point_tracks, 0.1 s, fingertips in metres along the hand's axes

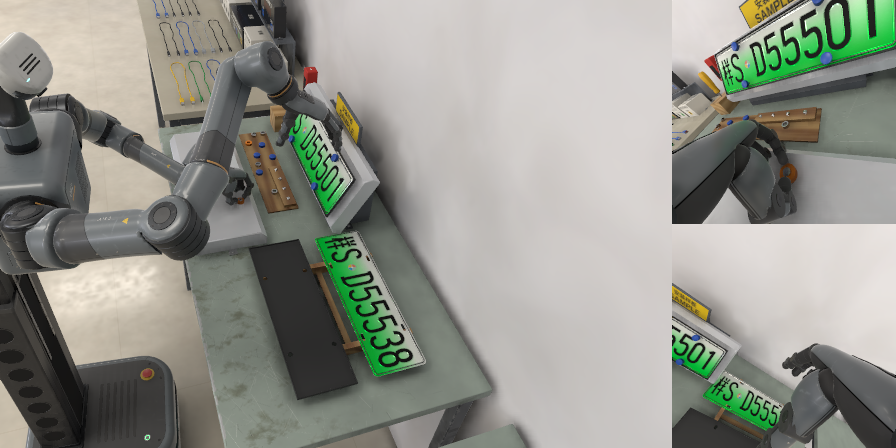R -63 -186 1234, -9 72 69, 97 -10 23, 96, tips 17 -13 122, 29 106 123, 6 107 125, -18 107 121. L -294 -74 1717, 4 79 61, -52 53 -66, 7, tips 17 -28 108, 25 -61 110, 6 -44 65, -13 -42 58. Base. Camera 1209, 9 -72 -69
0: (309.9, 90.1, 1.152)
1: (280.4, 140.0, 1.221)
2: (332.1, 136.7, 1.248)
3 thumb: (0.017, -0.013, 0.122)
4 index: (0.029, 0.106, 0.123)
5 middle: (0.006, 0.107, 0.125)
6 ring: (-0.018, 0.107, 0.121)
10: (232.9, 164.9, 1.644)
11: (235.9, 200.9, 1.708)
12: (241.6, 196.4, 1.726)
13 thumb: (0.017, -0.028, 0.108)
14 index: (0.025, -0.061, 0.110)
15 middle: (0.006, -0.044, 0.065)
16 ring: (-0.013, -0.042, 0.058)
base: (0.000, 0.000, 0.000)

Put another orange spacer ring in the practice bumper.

0: (309.8, 90.0, 1.152)
1: (280.3, 140.0, 1.221)
2: (332.1, 136.7, 1.248)
4 index: (0.029, 0.106, 0.124)
10: (232.8, 164.8, 1.644)
11: (236.6, 200.2, 1.710)
12: (240.8, 196.8, 1.723)
13 thumb: (0.018, -0.030, 0.108)
14 index: (0.025, -0.058, 0.109)
